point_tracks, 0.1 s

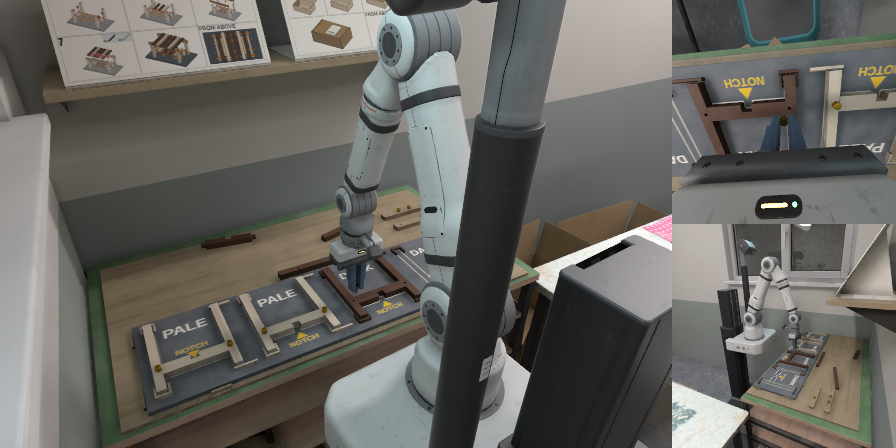R 46 139 1075, 2 85 52, -89 25 -39, 10. Base. Camera 751, -1 -86 -51
0: (355.2, 240.0, 1.012)
1: (360.7, 281.4, 1.080)
2: (349.2, 285.4, 1.069)
base: (0.000, 0.000, 0.000)

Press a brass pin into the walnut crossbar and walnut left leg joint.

0: (353.5, 244.2, 1.007)
1: (357.0, 286.3, 1.073)
2: (349.4, 288.9, 1.065)
